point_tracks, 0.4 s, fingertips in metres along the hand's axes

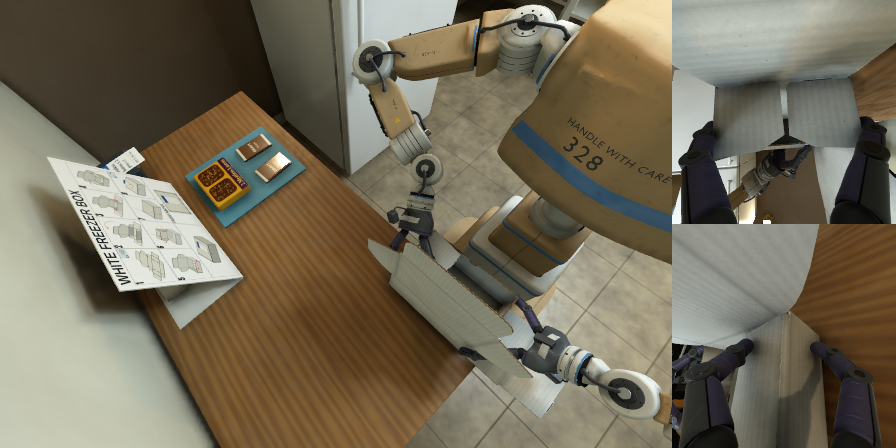R 162 111 705, -17 98 13, -49 -20 85, 67, tips 0 -44 146, 0 39 147. L 327 208 655, -50 -20 84, -74 61 -29, 126, tips 0 89 138, 0 -82 142. Base. Camera 1574, -8 -45 -89
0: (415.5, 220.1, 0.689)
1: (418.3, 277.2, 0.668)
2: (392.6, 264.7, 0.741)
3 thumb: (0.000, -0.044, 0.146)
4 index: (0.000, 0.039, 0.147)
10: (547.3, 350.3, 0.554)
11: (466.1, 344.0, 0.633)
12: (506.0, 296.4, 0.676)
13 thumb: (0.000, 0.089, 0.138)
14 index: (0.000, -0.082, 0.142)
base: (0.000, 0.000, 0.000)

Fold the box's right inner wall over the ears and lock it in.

0: (423.5, 227.9, 0.686)
1: (415.0, 281.6, 0.695)
2: (393.7, 266.5, 0.743)
3 thumb: (0.000, -0.033, 0.145)
4 index: (0.000, 0.030, 0.146)
10: (547.1, 350.2, 0.554)
11: (465.9, 343.7, 0.634)
12: (506.1, 296.5, 0.677)
13 thumb: (0.000, 0.075, 0.145)
14 index: (0.000, -0.066, 0.149)
